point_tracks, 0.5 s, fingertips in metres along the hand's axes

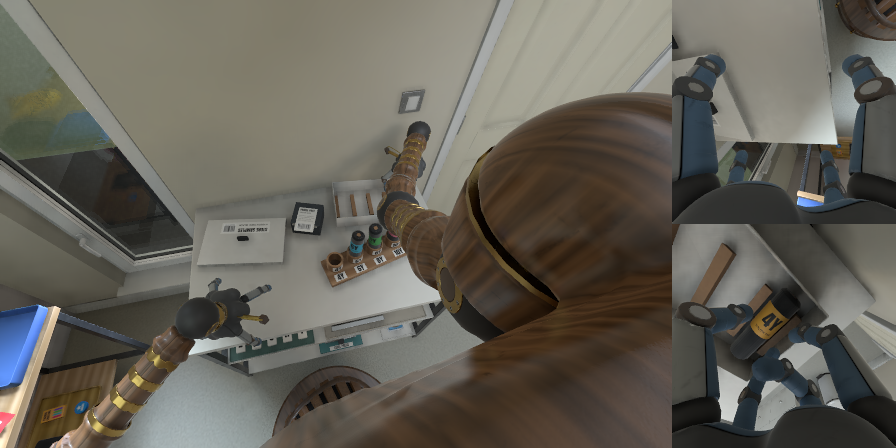R 290 -160 1216, 0 56 83, 100 -7 5, 24, tips 0 -70 179, 22 0 179, 0 -26 114, -23 0 179. L -299 263 846, -6 25 97, 61 77 -17, 195, tips 0 110 179, 110 0 179, 0 -110 179, -110 0 179. Base. Camera 1000, 0 -56 -83
0: (407.8, 166.0, 1.116)
1: (396.8, 186.5, 1.215)
2: (406.8, 185.8, 1.217)
3 thumb: (0.000, -0.070, 0.179)
4 index: (0.022, 0.000, 0.179)
5 middle: (0.000, -0.026, 0.114)
6 ring: (-0.023, 0.000, 0.179)
10: (223.1, 312.3, 0.730)
11: (256.2, 340.2, 0.828)
12: (216.9, 281.3, 0.864)
13 thumb: (0.000, 0.110, 0.179)
14 index: (0.110, 0.000, 0.179)
15 middle: (0.000, -0.110, 0.179)
16 ring: (-0.110, 0.000, 0.179)
base: (0.000, 0.000, 0.000)

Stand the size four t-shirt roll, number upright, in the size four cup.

0: (405.0, 173.8, 1.153)
1: (394.6, 193.1, 1.251)
2: (404.3, 192.4, 1.254)
10: (223.0, 312.4, 0.730)
11: (256.2, 340.3, 0.828)
12: (216.9, 281.3, 0.863)
